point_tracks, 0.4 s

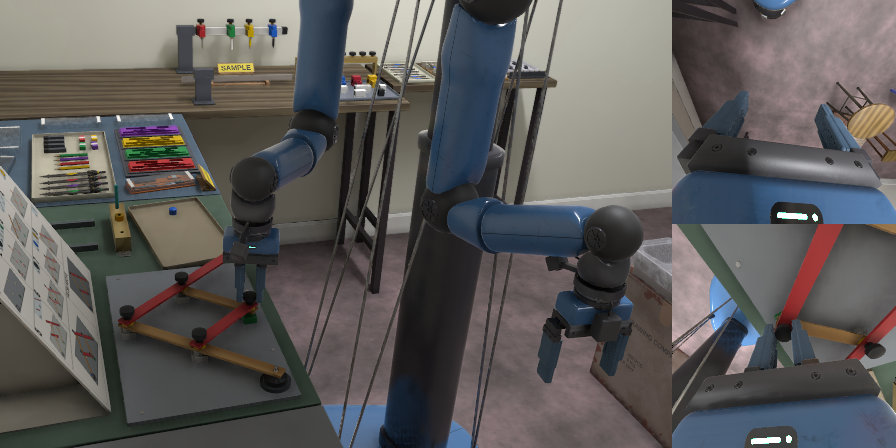R -154 123 1365, -8 89 45, -100 -5 -7, 24. L 354 211 1120, -7 89 45, 97 -5 25, 94. Base. Camera 1604, 7 -89 -45
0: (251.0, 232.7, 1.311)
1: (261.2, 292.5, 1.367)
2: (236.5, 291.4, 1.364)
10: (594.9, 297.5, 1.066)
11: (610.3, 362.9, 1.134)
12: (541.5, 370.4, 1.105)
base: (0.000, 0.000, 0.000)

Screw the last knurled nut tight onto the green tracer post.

0: (251.0, 232.7, 1.312)
1: (258.6, 292.7, 1.366)
2: (240.0, 291.0, 1.366)
10: (595.2, 297.5, 1.066)
11: (610.6, 362.9, 1.134)
12: (541.8, 370.3, 1.106)
